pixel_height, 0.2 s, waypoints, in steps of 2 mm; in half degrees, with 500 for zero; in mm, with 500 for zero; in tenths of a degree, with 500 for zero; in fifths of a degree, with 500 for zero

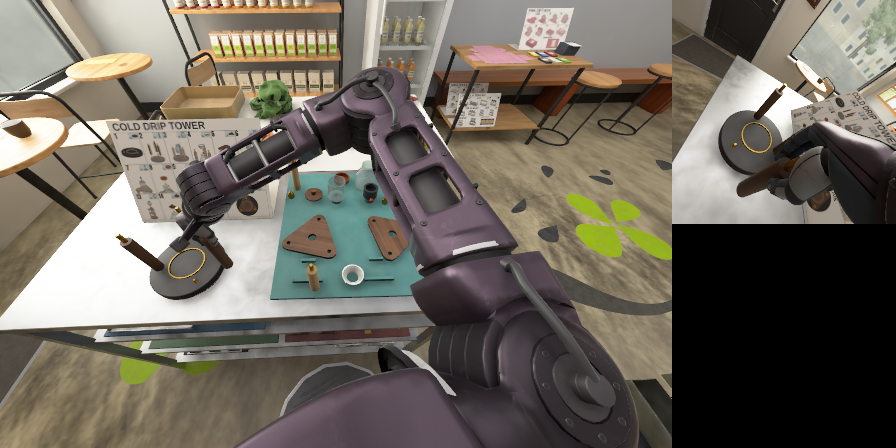R -279 403 274, 1 100 0, -90 1 43, 18, tips 12 24 104, 19 54 105, 5 55 105, -8 36 47, -18 35 42. Base. Head -28 52. Camera 1393, 0 78 62, 100 0 0

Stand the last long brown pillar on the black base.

R183245496500487501485t501513496i499492498m500495498r500499500l500500500 B500500500
